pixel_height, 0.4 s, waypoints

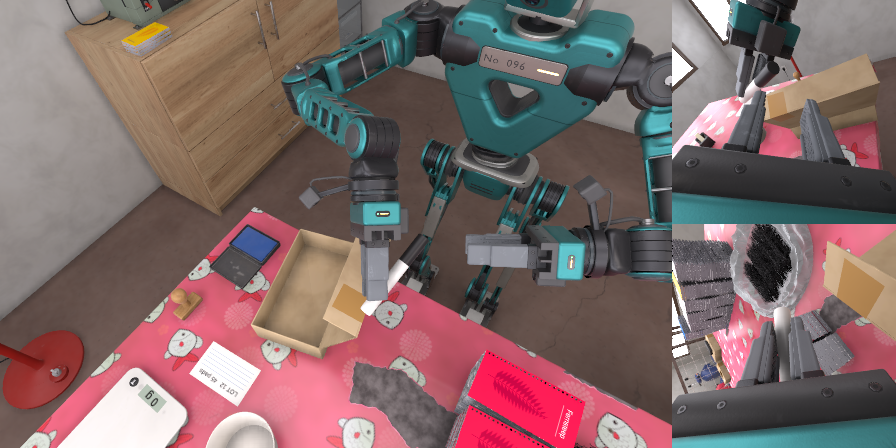R 17 485 245, -3 64 -76, -20 75 63, 16. L 163 468 294, -98 14 17, 22 64 74, 38. Camera 778, -6 80 60, 100 8 0

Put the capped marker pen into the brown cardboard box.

R329272282504476535484 L443246246525486472500
